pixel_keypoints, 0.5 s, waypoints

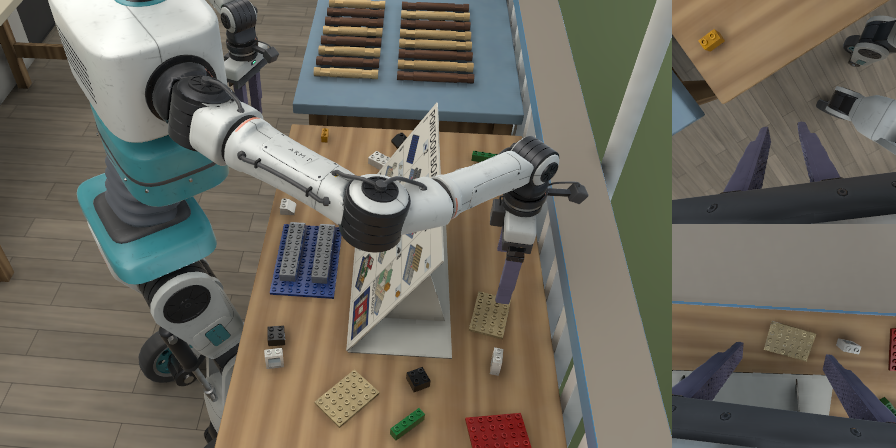R 304 84 1247, 0 70 71, -19 70 -69, 114. L -203 -260 1646, 1 70 71, -48 63 -61, 39. Base. Camera 1067, -1 -70 -71

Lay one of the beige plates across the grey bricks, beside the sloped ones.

R666546537662571532650651537 L410272500 B500500500
